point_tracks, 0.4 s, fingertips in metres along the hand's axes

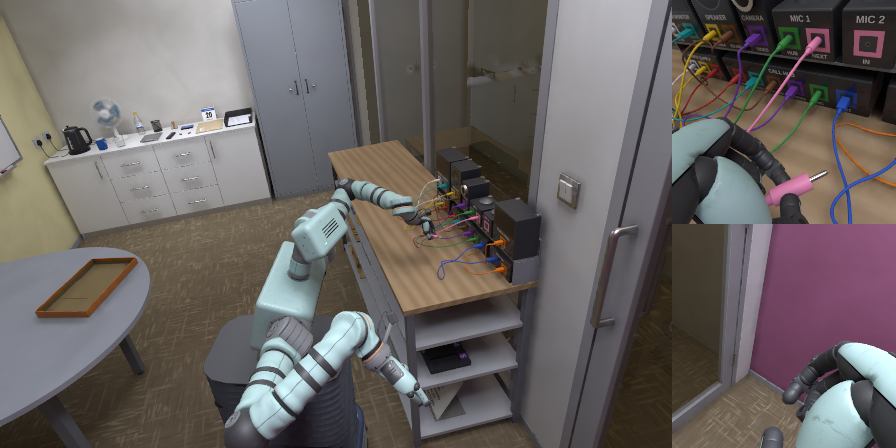R 182 356 893, 60 59 54, 35 42 -84, 12, tips 14 22 91, 14 57 92, 6 36 62. L 364 55 1582, 47 88 13, -42 34 -84, 0, tips 14 -29 90, 16 -46 91, 6 -38 53. Base. Camera 1013, -13 -86 -49
0: (391.6, 369.3, 0.828)
1: (417.7, 386.5, 0.907)
2: (425.7, 398.2, 0.880)
3 thumb: (0.014, 0.022, 0.091)
4 index: (0.014, 0.057, 0.092)
5 middle: (0.006, 0.036, 0.062)
10: (418.6, 209.5, 1.567)
11: (432.2, 238.8, 1.573)
12: (433.4, 236.8, 1.590)
13 thumb: (0.014, -0.029, 0.090)
14 index: (0.016, -0.046, 0.091)
15 middle: (0.006, -0.038, 0.053)
base: (0.000, 0.000, 0.000)

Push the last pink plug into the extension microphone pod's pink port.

0: (391.8, 369.6, 0.828)
1: (417.8, 386.8, 0.907)
2: (425.9, 398.5, 0.880)
4 index: (0.014, 0.057, 0.091)
5 middle: (0.006, 0.036, 0.061)
10: (434.7, 208.1, 1.556)
11: (450.9, 233.3, 1.589)
12: (449.7, 230.8, 1.607)
13 thumb: (0.018, -0.049, 0.077)
14 index: (0.021, -0.026, 0.075)
